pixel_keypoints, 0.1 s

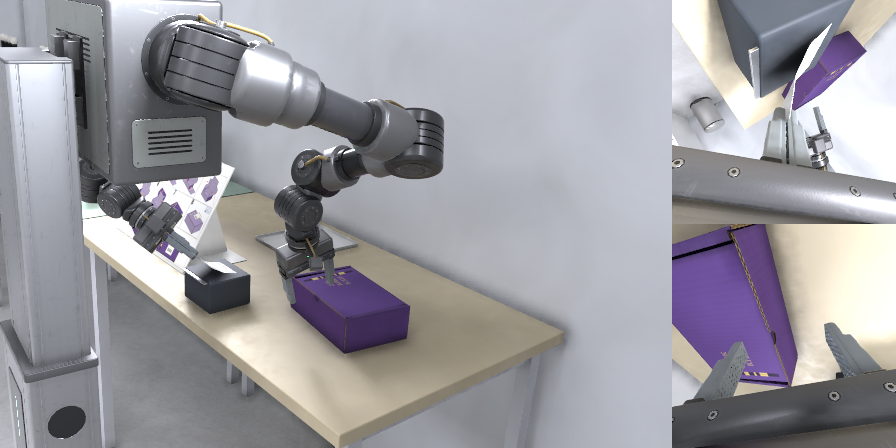R -54 134 1461, 9 79 61, -84 39 -38, 84. L -327 65 1568, 80 60 -5, 59 -78 20, 0. Base. Camera 716, 6 -94 -32

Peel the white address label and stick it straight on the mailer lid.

R467528500 L322477502365520502362528503 B500500500
